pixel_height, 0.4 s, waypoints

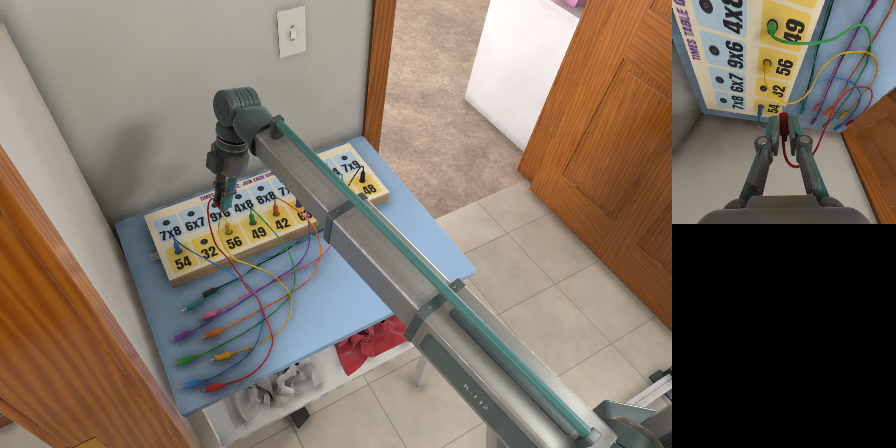R -231 839 741, -23 94 -24, 71 0 -71, 11. Base. Camera 1030, 2 78 63, 100 -2 0

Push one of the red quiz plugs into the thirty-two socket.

R200213131480494520489 B500500500
